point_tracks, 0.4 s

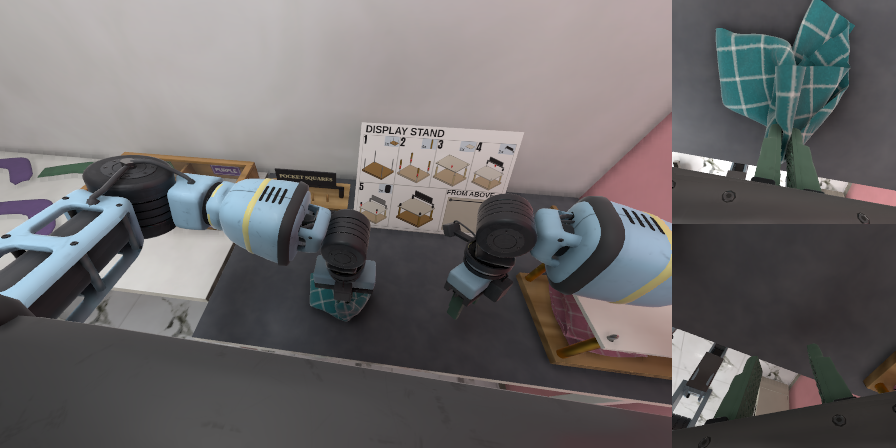R 254 160 479, 6 76 65, 84 -38 37, 48. L 18 159 531, 1 65 76, 99 10 -9, 8. Base. Head 8 50. Camera 1388, 0 -64 -77
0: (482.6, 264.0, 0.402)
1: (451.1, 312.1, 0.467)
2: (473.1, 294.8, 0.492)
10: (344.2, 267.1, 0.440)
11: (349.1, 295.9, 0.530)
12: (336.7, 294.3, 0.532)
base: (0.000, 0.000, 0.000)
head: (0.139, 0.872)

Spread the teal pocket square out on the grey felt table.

0: (484.9, 240.9, 0.414)
1: (453.6, 287.8, 0.486)
2: (464.5, 264.7, 0.522)
10: (340.1, 303.8, 0.448)
11: (344.9, 325.9, 0.538)
12: (334.2, 324.5, 0.540)
head: (0.139, 0.870)
